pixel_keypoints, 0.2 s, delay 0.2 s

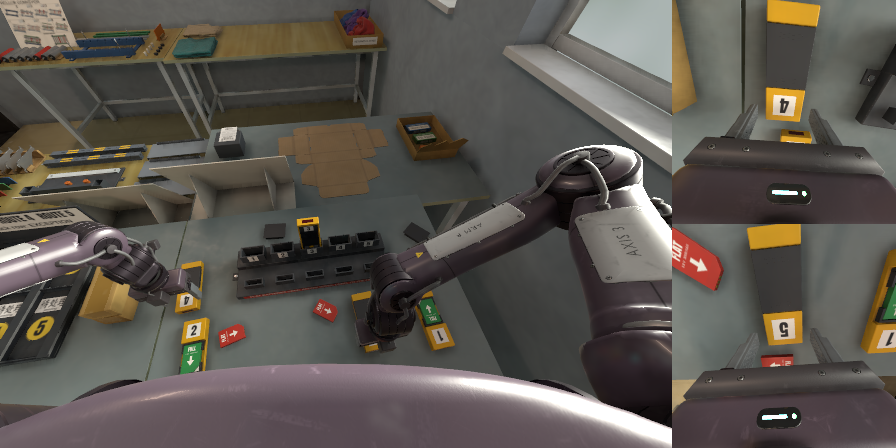R 99 283 600, 0 59 81, 98 -17 13, 74. L -422 203 657, 0 59 81, 97 -19 14, 74. Base. Head 0 54. Camera 1551, 0 -58 -81

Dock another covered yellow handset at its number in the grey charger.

R546650499 L320585507365604506329616506 B500500500
